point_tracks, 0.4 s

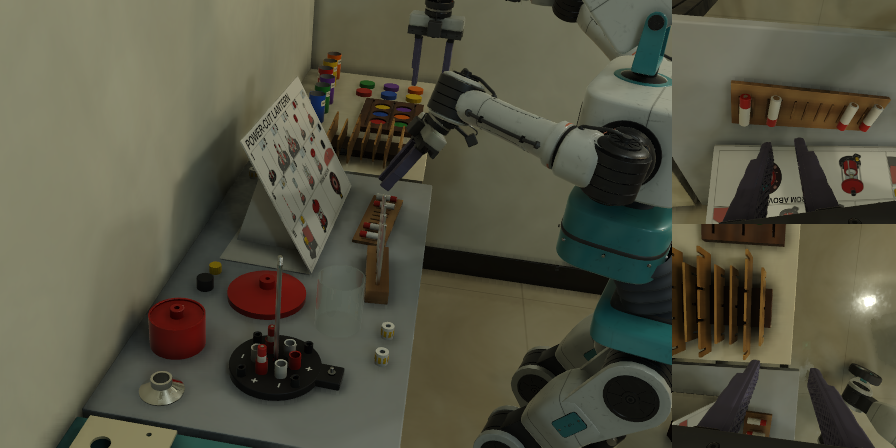R 230 -352 1892, -7 88 48, 97 18 -18, 58. L 115 -99 1739, -62 70 34, 6 47 -88, 26. Base. Camera 819, 7 -88 -48
0: (434.3, 33.0, 1.835)
1: (412.1, 78.7, 1.899)
2: (443.3, 83.4, 1.885)
10: (420.2, 140.8, 1.699)
11: (386.6, 184.1, 1.719)
12: (384.3, 175.5, 1.760)
base: (0.000, 0.000, 0.000)

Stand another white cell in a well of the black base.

10: (433.1, 150.8, 1.732)
11: (393.6, 185.7, 1.769)
12: (397.0, 177.8, 1.809)
